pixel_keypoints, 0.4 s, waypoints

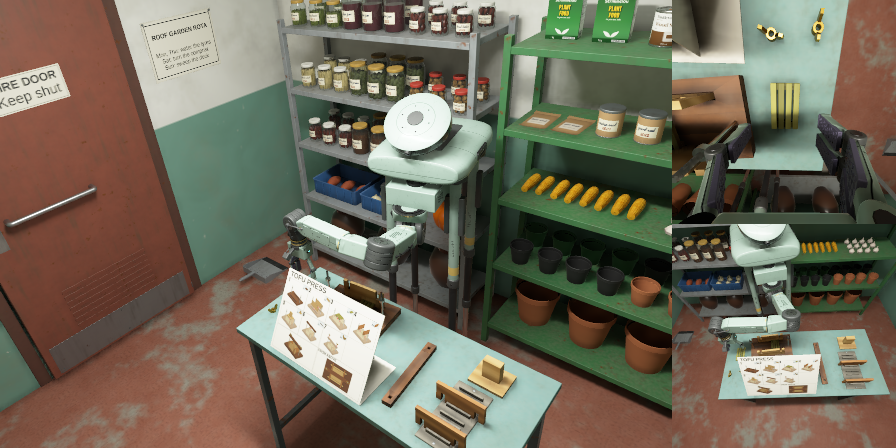R -122 193 1954, 11 84 53, -75 -28 60, 82. Base. Camera 2105, -10 -84 -53

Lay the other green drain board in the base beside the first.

R466559520478601520461587519 B500500500
